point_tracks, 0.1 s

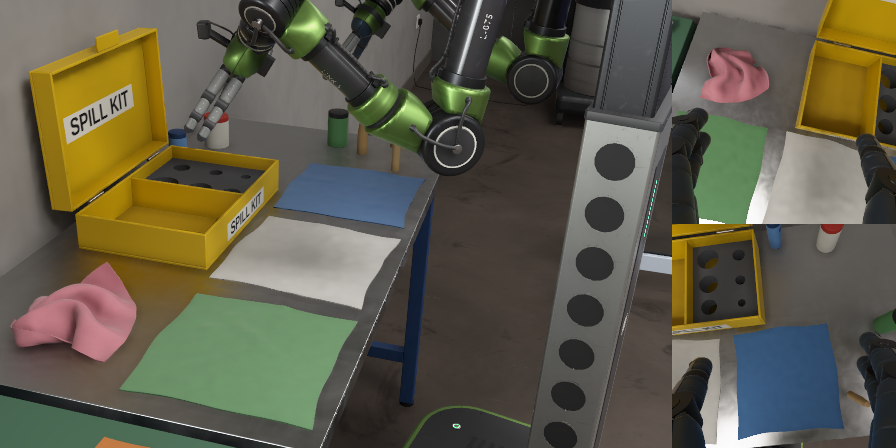R 7 -338 1712, -51 70 50, 30 -40 87, 126, tips 0 -75 146, 12 74 147, -12 74 147. L -198 -176 1283, -53 74 42, 13 -42 90, 126, tips 0 75 145, 12 -74 147, -12 -74 147. Base. Camera 713, 4 -90 -43
0: (368.2, 17.0, 1.652)
1: (327.8, 72.1, 1.649)
2: (347.9, 56.1, 1.776)
3: (0.000, -0.075, 0.146)
4: (0.012, 0.074, 0.147)
5: (-0.012, 0.074, 0.147)
10: (246.9, 50.3, 1.233)
11: (222.2, 99.7, 1.349)
12: (197.2, 126.9, 1.218)
13: (0.000, 0.075, 0.145)
14: (0.012, -0.074, 0.147)
15: (-0.012, -0.074, 0.147)
base: (0.000, 0.000, 0.000)

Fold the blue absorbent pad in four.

0: (369.7, 17.8, 1.655)
1: (329.3, 72.9, 1.652)
2: (350.4, 57.5, 1.778)
3: (0.000, -0.070, 0.146)
4: (0.012, 0.069, 0.147)
5: (-0.012, 0.069, 0.147)
10: (249.1, 51.0, 1.241)
11: (225.2, 100.3, 1.358)
12: (201.5, 128.2, 1.227)
13: (0.000, 0.070, 0.145)
14: (0.012, -0.069, 0.147)
15: (-0.012, -0.069, 0.147)
